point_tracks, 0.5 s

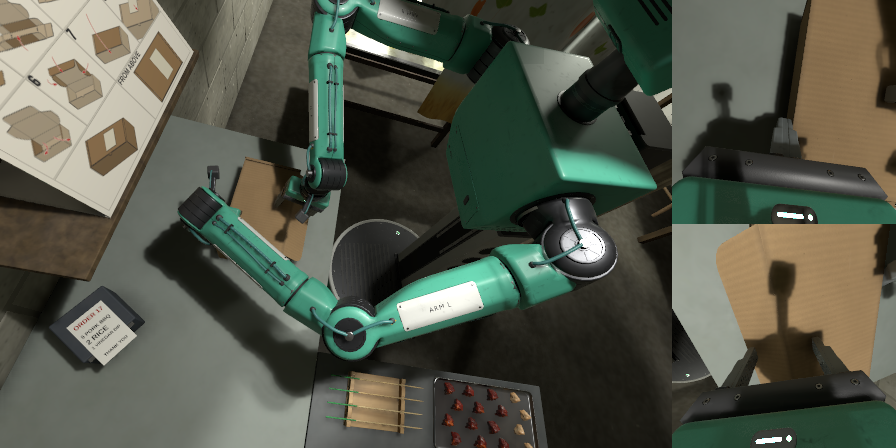R -120 -43 884, -48 33 81, -87 -33 -37, 81. L -299 -18 841, -16 5 99, 96 23 14, 0. Base. Camera 876, 23 -41 -88
0: (309.9, 189.7, 0.787)
1: (308.3, 213.9, 0.903)
2: (275.0, 201.2, 0.866)
10: (211.9, 212.3, 0.722)
11: (225.9, 217.0, 0.842)
12: (218.2, 215.2, 0.839)
base: (0.000, 0.000, 0.000)

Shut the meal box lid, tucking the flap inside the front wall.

0: (314.8, 182.8, 0.757)
1: (306.9, 206.3, 0.867)
2: (286.2, 198.5, 0.845)
10: (203.8, 211.0, 0.681)
11: (225.6, 217.6, 0.803)
12: (205.0, 212.8, 0.796)
